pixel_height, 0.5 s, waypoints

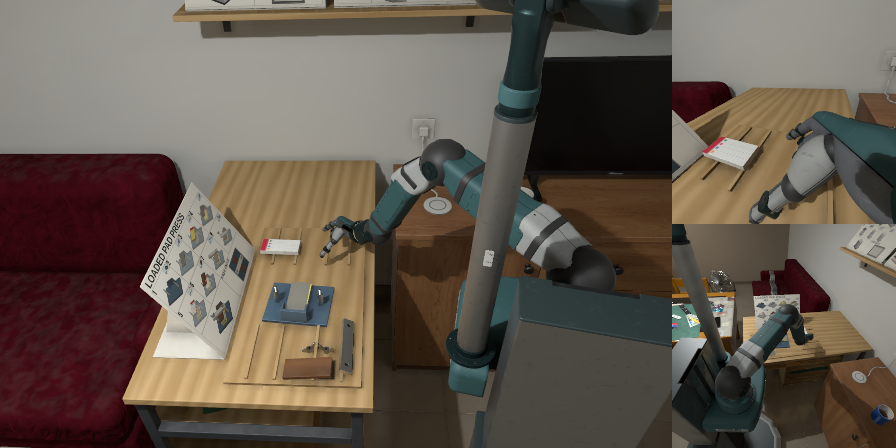R -76 1018 1188, -72 70 4, 6 0 100, 72, tips 15 -12 123, 15 105 124, 6 43 74. Base. Camera 1099, -3 63 78, 100 4 0

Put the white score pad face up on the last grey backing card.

R312238078500497502486t500511502i500492501m500501500
